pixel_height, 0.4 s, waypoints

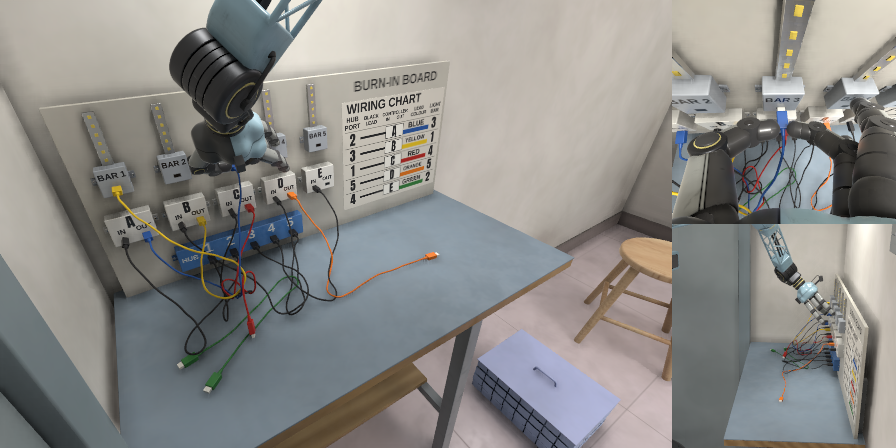R -211 243 644, -23 67 70, 91 -10 40, 7, tips 0 -17 158, 30 95 176, 0 13 160, -30 95 177. Camera 505, -2 51 86, 100 3 0

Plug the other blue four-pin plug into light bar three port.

R233163262501501499493t500522484i500500500m500467475r500500499
